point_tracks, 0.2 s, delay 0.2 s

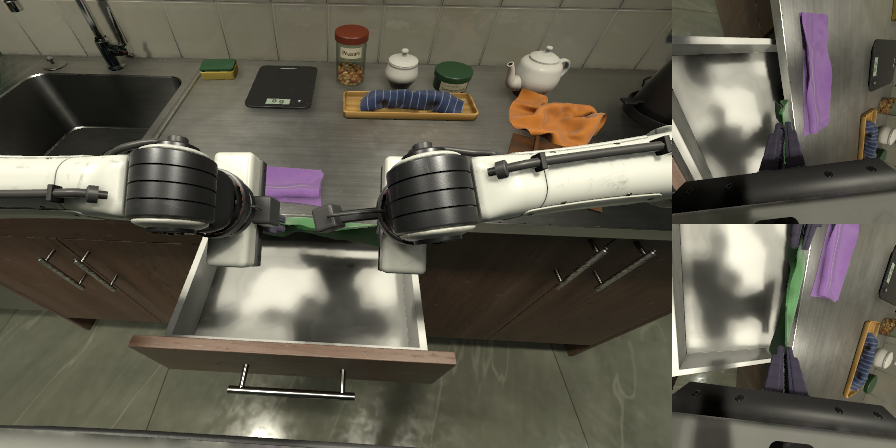R 80 5 493, 2 10 99, 5 -99 10, 3. L -98 -1 498, 12 10 99, 4 -99 10, 5. Base. Head 3 52. Camera 1344, 0 -61 -79
0: (397.3, 217.5, 0.373)
1: (383.7, 233.2, 0.492)
2: (384.2, 218.9, 0.494)
10: (244.9, 212.5, 0.380)
11: (275.6, 215.0, 0.499)
12: (274.7, 230.0, 0.497)
base: (0.000, 0.000, 0.000)
head: (0.052, 0.909)

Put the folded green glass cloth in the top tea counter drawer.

0: (362.5, 233.5, 0.417)
1: (357.7, 243.5, 0.536)
2: (358.3, 229.5, 0.537)
10: (231.4, 229.1, 0.422)
11: (258.9, 225.9, 0.542)
12: (258.1, 240.4, 0.540)
head: (0.051, 0.907)
